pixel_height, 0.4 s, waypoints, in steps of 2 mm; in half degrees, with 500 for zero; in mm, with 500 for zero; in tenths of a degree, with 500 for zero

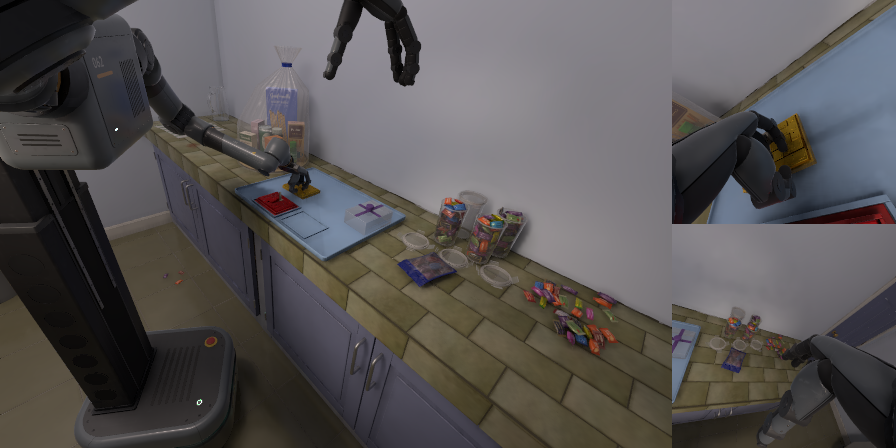R 52 53 524, 1 100 0, 98 -1 18, 96, tips 17 -11 123, 29 104 124, 6 105 125, -18 105 121. L -108 566 1112, -1 100 1, -56 0 -83, 9, tips 17 -29 108, 26 -64 109, 6 -44 73, -13 -40 65. Base. Camera 1345, 4 54 84, 100 -8 0

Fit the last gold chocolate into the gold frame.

R366071646500500501500t500500501i500500500m500499500r500500500 L299182405500500500499t500501500i500500500m500501501r500500502
